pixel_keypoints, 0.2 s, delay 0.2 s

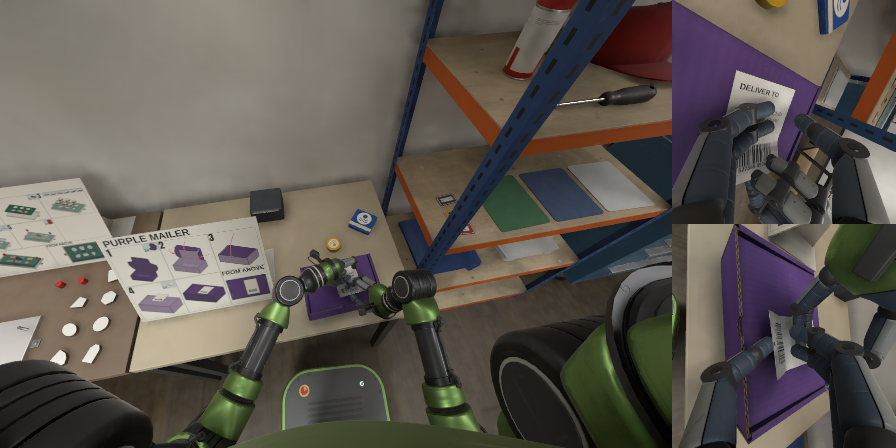R 50 199 780, -62 -4 78, -16 -97 -18, 16, tips 0 -19 146, 12 15 147, -12 14 146. L 41 147 820, 52 12 84, 64 -70 -30, 21, tips 0 20 145, 12 -18 146, -12 -17 146. Base. Head -6 56. Camera 862, 0 -56 -83

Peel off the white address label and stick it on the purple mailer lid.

R547619489517609489516596491t500501500i500500500m500500500 L491572506517562503506579508t500500500i500488503m500482503 B500500500
